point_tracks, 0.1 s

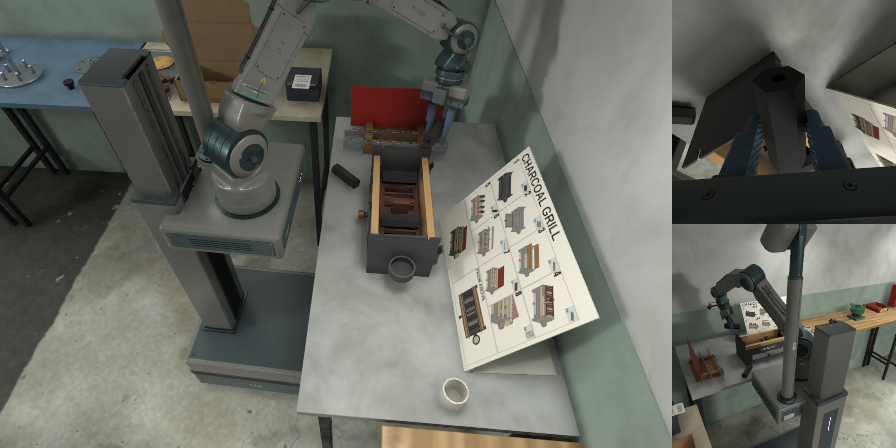R 263 -246 1046, -7 81 58, 83 37 -41, 35. Base. Camera 857, 0 -64 -77
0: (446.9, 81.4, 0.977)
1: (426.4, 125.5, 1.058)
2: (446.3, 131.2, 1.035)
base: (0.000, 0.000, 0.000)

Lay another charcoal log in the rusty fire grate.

0: (443.6, 86.8, 0.953)
1: (422.1, 129.9, 1.038)
2: (437.5, 137.5, 1.012)
